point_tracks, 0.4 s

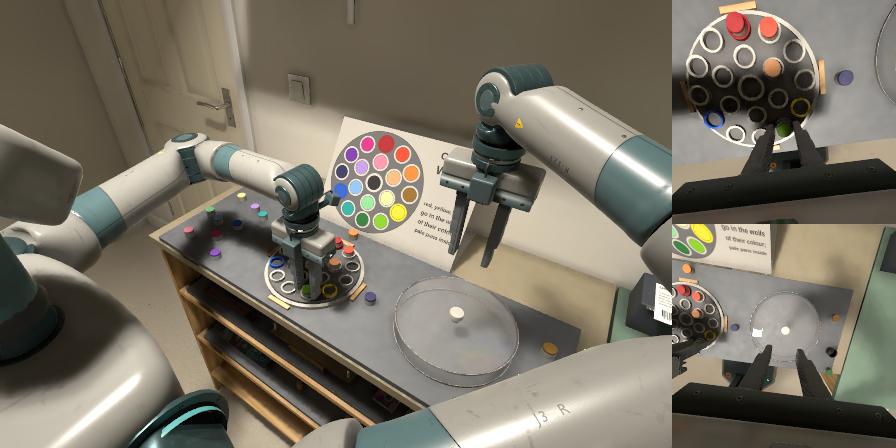R 224 46 621, 1 80 60, 81 34 -47, 44. L -63 141 823, 1 80 61, 81 35 -47, 35. Base. Camera 664, -1 -80 -61
0: (485.9, 189.3, 0.549)
1: (451.0, 243.6, 0.637)
2: (488.8, 258.1, 0.606)
10: (302.9, 245.5, 0.750)
11: (316.1, 292.0, 0.810)
12: (296.9, 281.5, 0.836)
base: (0.000, 0.000, 0.000)

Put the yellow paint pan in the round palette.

0: (486.0, 189.4, 0.549)
1: (451.1, 243.7, 0.636)
2: (488.9, 258.2, 0.606)
10: (299.8, 222.7, 0.768)
11: (313.9, 270.4, 0.827)
12: (293.5, 259.8, 0.855)
